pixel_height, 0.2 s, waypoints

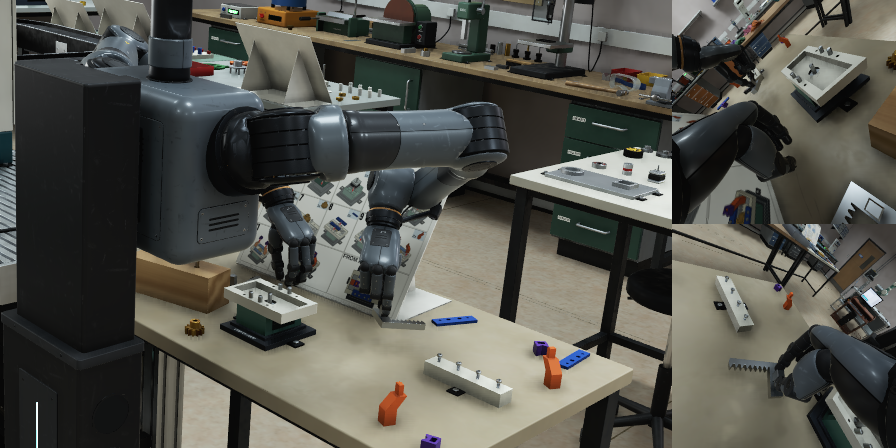R 136 659 1682, 1 100 0, -17 0 -99, 0, tips 15 35 123, 24 56 125, 6 45 63, -13 42 57. L -41 683 1859, 0 100 0, -66 0 76, 19, tips 17 -29 123, 25 -64 125, 6 -64 125, -13 -41 67. Base. Camera 734, 2 29 96, 100 -8 0

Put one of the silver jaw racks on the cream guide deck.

R357286101500520498500t505514495i499485493m500500500r500500500 L285274052500500500501t500500500i500499500m500500500r500500500 B500500500
